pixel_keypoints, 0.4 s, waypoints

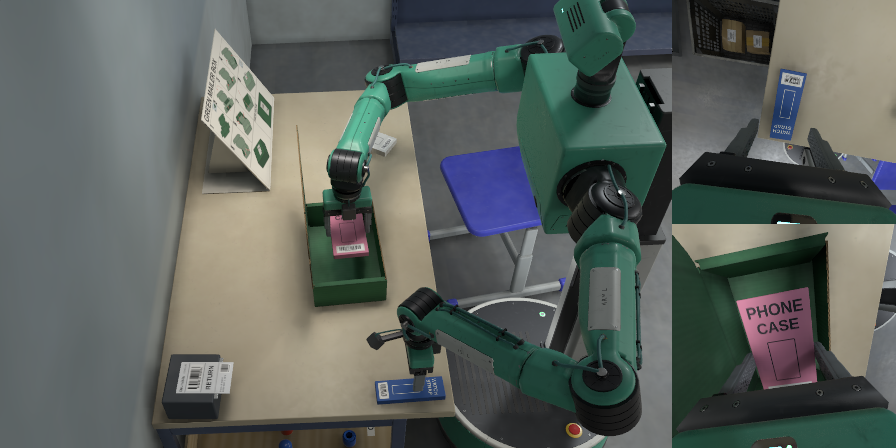R 28 12 1779, 2 68 73, 99 -9 6, 84. L 167 305 1532, 3 67 74, -7 -74 67, 73. Base. Camera 1441, -3 -68 -74

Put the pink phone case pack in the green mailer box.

R511485530492537529529531528 L581667500575686500581743500 B500500500
